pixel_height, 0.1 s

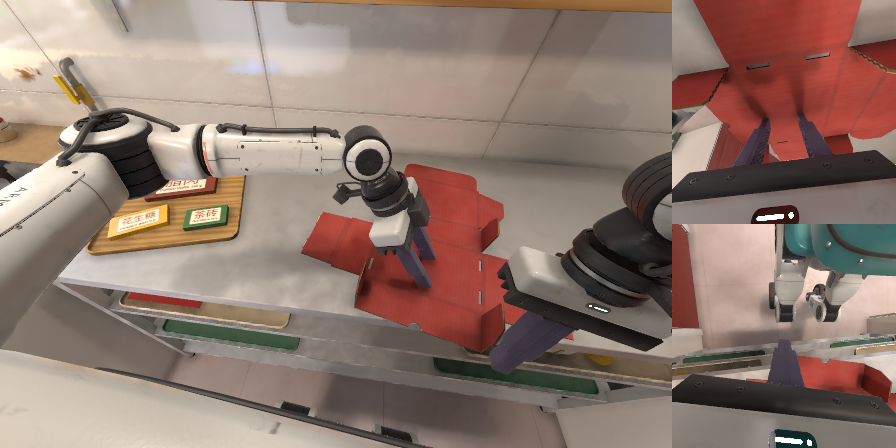R 225 379 80, -15 96 -21, -93 -7 35, 0. L 170 417 244, 51 84 -19, 35 0 94, 51. Base. Head 12 50. Camera 436, 0 76 64, 100 0 0

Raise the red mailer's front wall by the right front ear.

R498355049500500500501 L423270005500500502501 B500500500
